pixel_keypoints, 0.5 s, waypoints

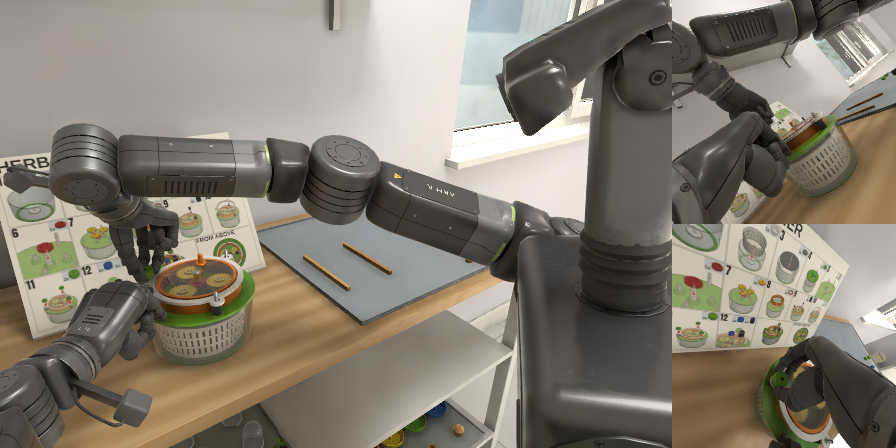R -291 69 664, -2 91 41, 7 -40 91, 15, tips 13 31 124, 24 61 125, 5 60 125, -10 43 56, -22 42 51. L -248 132 609, 10 28 95, -12 96 -27, 0, tips 21 -44 80, 17 -51 125, 6 -44 74, -10 -40 66, -22 -39 60. Base. Camera 467, 2 -91 -40

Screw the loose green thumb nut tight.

R297455502305571511313561491t506523491i498488496m500491496r500500500l501499501 L272632504322655503325633503t500500500i500502499m500500500r500499500l500500500 B500500500
